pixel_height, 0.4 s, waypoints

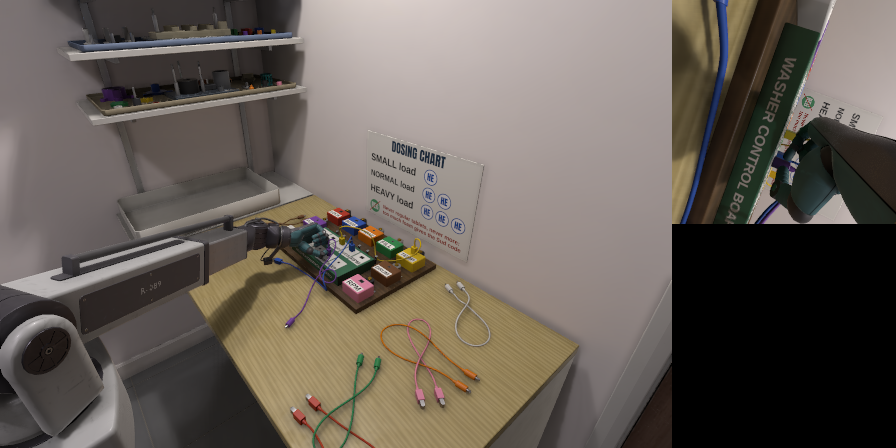R -33 625 937, 86 38 -35, 39 -2 92, 0, tips 18 37 104, 19 61 104, 7 32 70, -9 28 64, -18 31 55. Base. Camera 693, -1 49 87, 100 3 0

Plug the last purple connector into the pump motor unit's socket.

R330251068500500500506t500493500i499506501m500502512r500501506l500501511 B500500500
